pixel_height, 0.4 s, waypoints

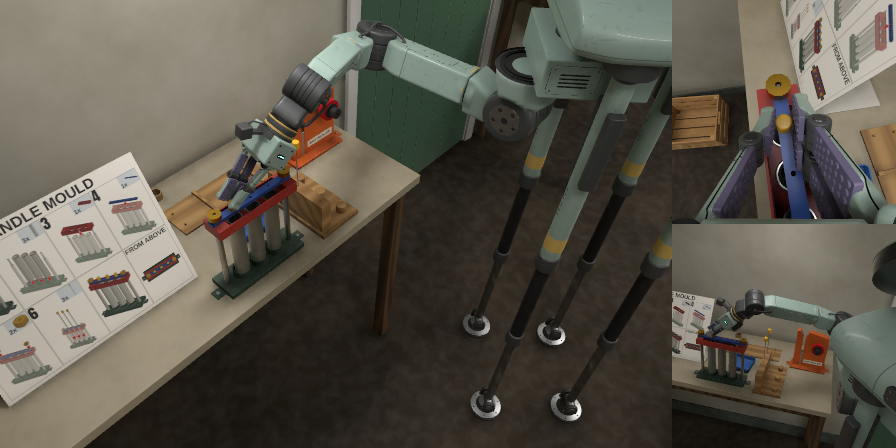R -188 768 798, -57 70 -43, -60 0 80, 15. Base. Camera 1003, 1 73 69, 100 -1 0

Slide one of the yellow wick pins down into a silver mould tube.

R233197233500500500510 B500500500
